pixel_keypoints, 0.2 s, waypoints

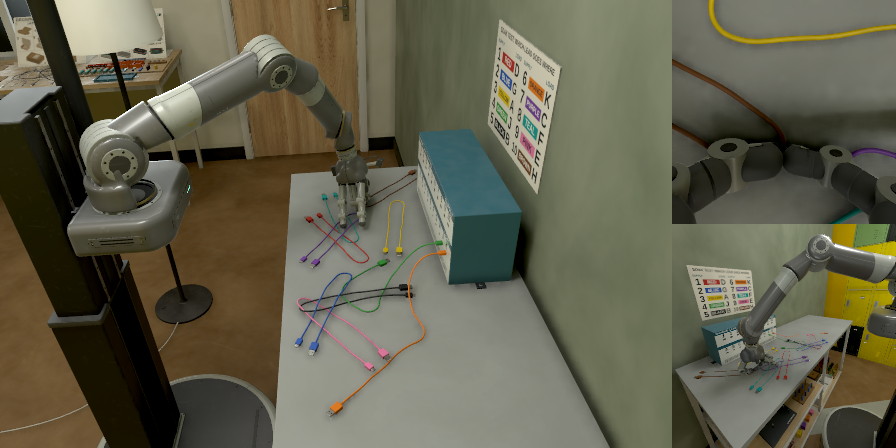R 88 -57 1677, 29 84 45, -28 53 -80, 0, tips 0 -13 157, 30 125 157, 0 9 160, -30 125 156. Base. Camera 893, -5 -83 -55

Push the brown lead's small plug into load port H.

R516423500527469503526476498t500504500i500500500m500495500r500499501 B500500500
